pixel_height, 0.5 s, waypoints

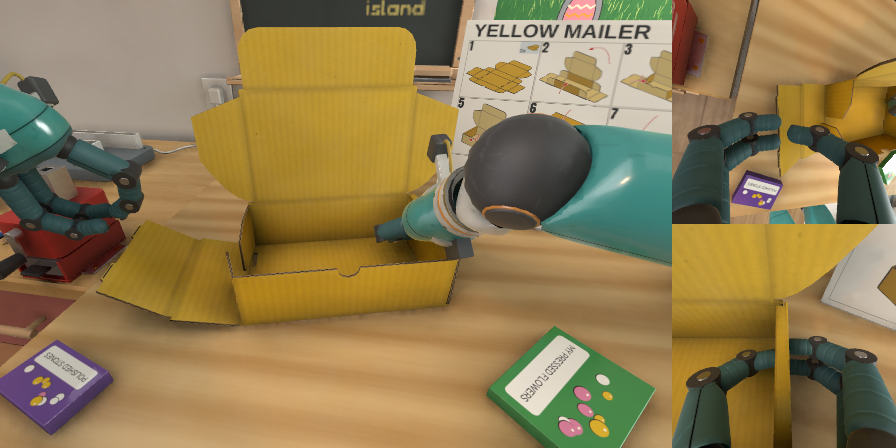R 107 245 369, -6 69 73, 99 -6 15, 4, tips 0 -13 129, 12 9 130, -12 8 129. L -232 181 299, 32 90 30, 94 -35 4, 6, tips 0 12 129, 12 -11 130, -12 -11 130. Base. Head 0 32. Camera 267, 0 53 85, 100 0 0

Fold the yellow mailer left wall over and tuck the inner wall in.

R415236016499500500496t500512492i500489494m500490495 L095248053478506481499t500500500i500500500m500500500 B500500500
